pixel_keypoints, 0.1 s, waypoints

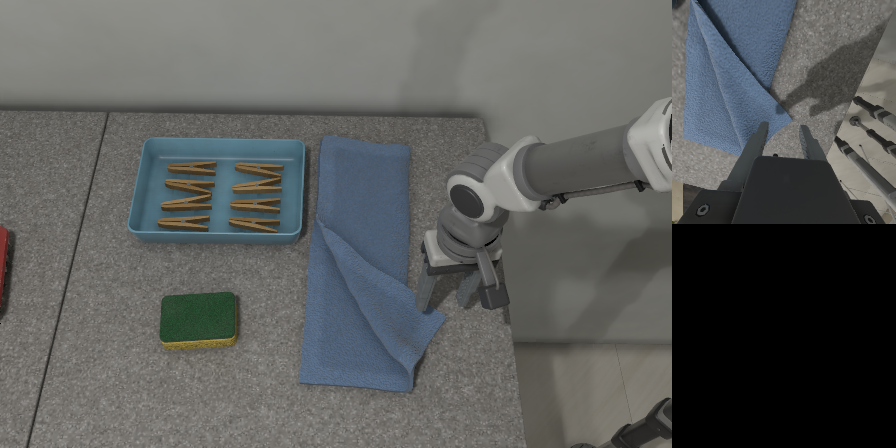R 135 95 933, -6 56 83, 98 -10 14, 42. Camera 884, 1 -55 -83

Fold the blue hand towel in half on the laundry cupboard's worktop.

R623534499580613499628605499
